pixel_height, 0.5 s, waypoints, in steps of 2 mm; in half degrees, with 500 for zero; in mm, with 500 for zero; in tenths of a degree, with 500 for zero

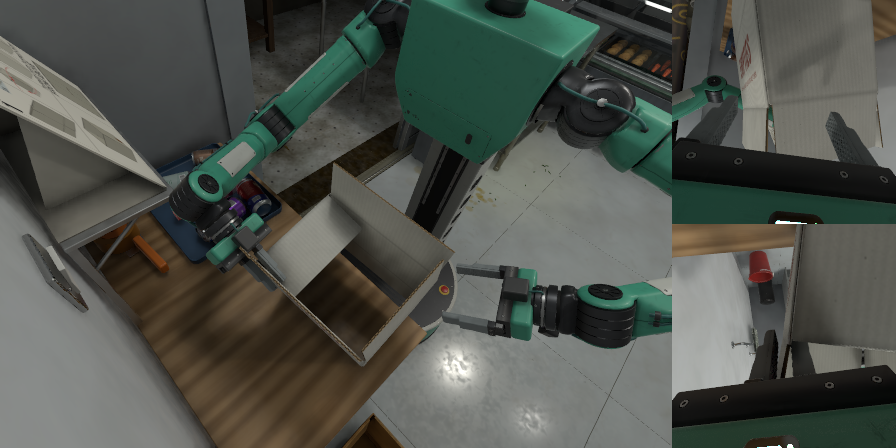R -64 604 318, 69 53 -49, 58 0 81, 15. L 265 556 284, -80 47 37, -43 -1 -90, 97. Base. Camera 1667, 7 79 60, 100 -9 0

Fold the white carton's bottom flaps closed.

R273280531500500501498 L465293563500488501507 B500500500
